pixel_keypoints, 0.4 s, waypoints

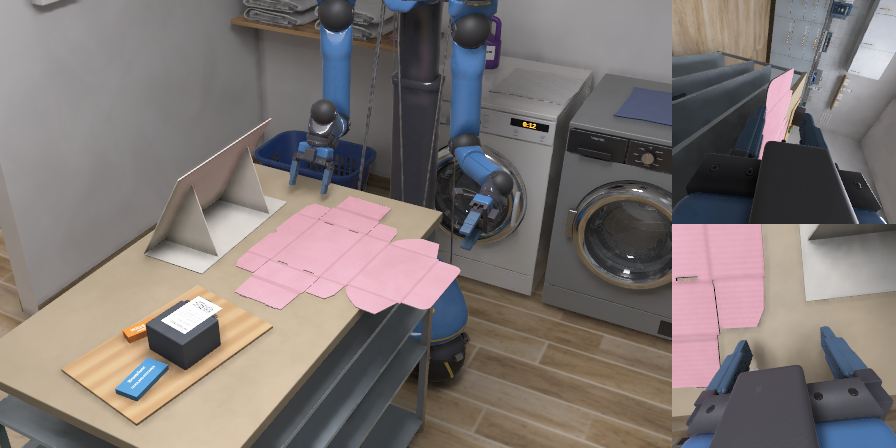R -83 -116 2351, -21 96 21, -90 -27 33, 94. L 344 37 2072, -51 67 -55, -15 -69 -70, 47. Base. Camera 1169, -1 -85 -52

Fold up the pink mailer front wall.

R480383500 L642509508624531504623557498
